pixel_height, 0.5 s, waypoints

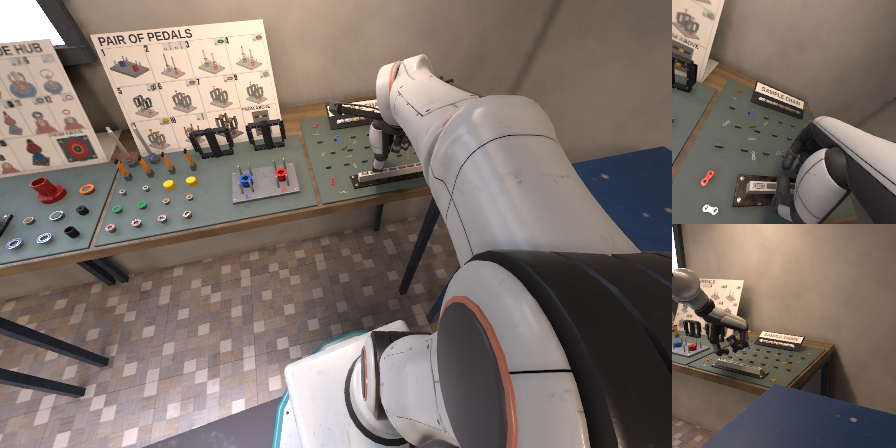R 100 461 571, -5 100 4, 21 -3 98, 2, tips 24 50 154, 25 84 157, 9 61 105, -14 57 94, -30 55 84. Base. Camera 510, -1 78 62, 100 1 0

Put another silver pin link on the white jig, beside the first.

R394153050500567499501t500500500i500500500m500500500r500500500l501500499 B500500500
